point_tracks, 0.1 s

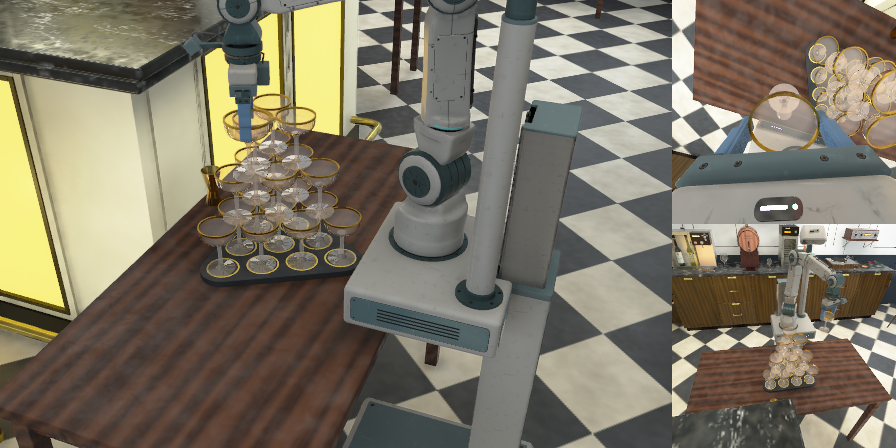R -163 -185 1327, -1 84 54, -6 -54 84, 86. Base. Camera 1015, 1 -84 -54
0: (242.1, 58.6, 1.263)
1: (244.6, 134.4, 1.282)
2: (246.9, 110.1, 1.372)
base: (0.000, 0.000, 0.000)

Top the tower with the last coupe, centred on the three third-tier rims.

0: (247.8, 35.8, 1.291)
1: (249.2, 109.9, 1.312)
2: (252.8, 88.4, 1.399)
